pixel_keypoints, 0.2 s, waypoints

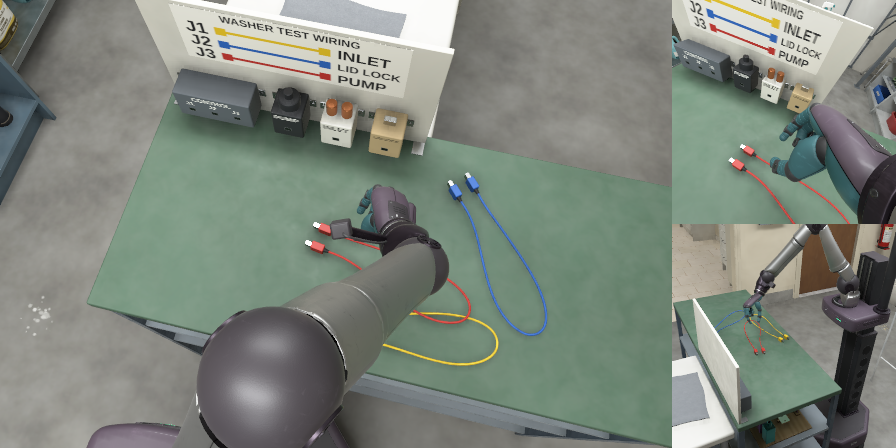R 41 -7 893, -37 23 90, 22 -92 32, 17, tips 15 23 124, 16 67 125, 6 43 74, -10 40 66, -21 39 59. Base. Camera 987, 0 -35 -94

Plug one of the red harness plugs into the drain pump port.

R552496601511511589515495581t501514496i501488496m500500499r500500499l500501500 B500500500
